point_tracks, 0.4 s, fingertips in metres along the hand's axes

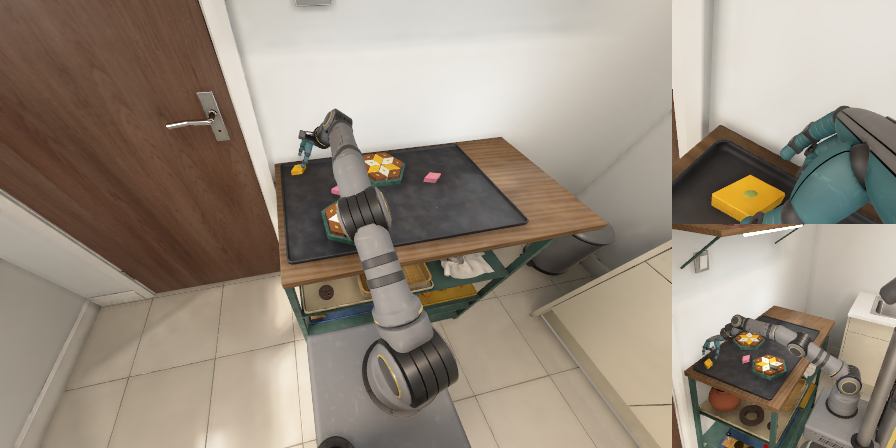R -117 -224 792, -46 65 61, -24 -75 62, 38, tips 13 5 105, 13 74 106, 5 37 62. Base. Camera 528, 0 -64 -77
0: (315.0, 125.8, 0.719)
1: (302.1, 162.5, 0.774)
2: (299.6, 152.7, 0.810)
3 thumb: (0.013, 0.005, 0.105)
4 index: (0.013, 0.074, 0.106)
5 middle: (0.005, 0.037, 0.062)
base: (0.000, 0.000, 0.000)

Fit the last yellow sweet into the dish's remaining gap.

0: (313.7, 130.0, 0.728)
1: (300.8, 165.5, 0.785)
2: (298.6, 156.5, 0.818)
3 thumb: (0.013, 0.008, 0.105)
4 index: (0.013, 0.071, 0.106)
